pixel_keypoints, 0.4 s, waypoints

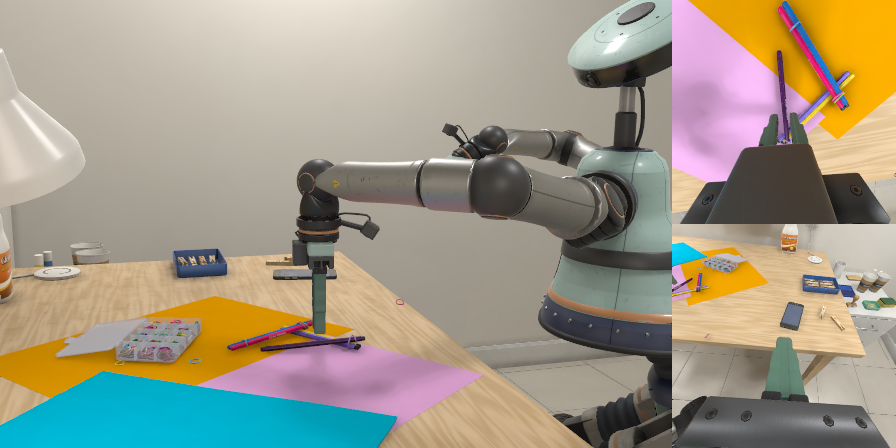R 168 -58 1740, -81 57 -13, -26 -16 95, 0. L -27 158 1247, 0 98 18, -12 -18 98, 17. Camera 417, 0 -98 -17

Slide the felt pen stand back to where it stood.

R617414500577461498572459502 L486562505485664505487676505
